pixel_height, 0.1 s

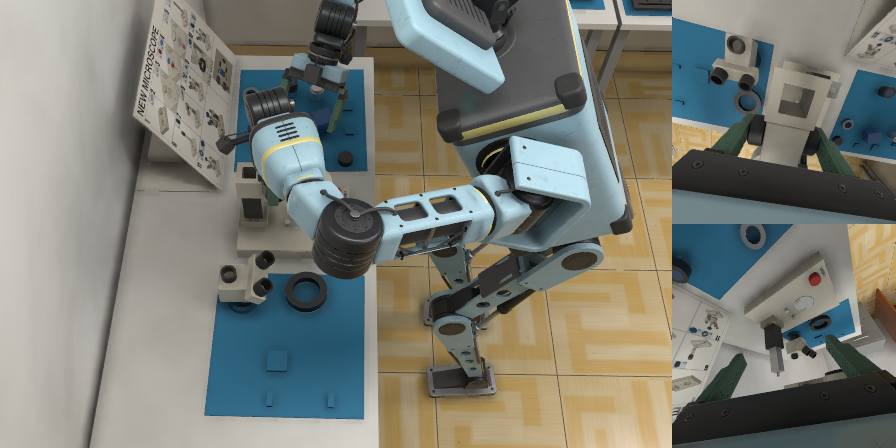R -54 1368 1164, -28 77 -58, 90 0 -43, 110. L -110 1329 968, 0 100 0, 2 0 100, 80. Base. Camera 1585, 1 84 55, 100 -1 0

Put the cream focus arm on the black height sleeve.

R305116217500500500500 L270160257500500500490 B500500500
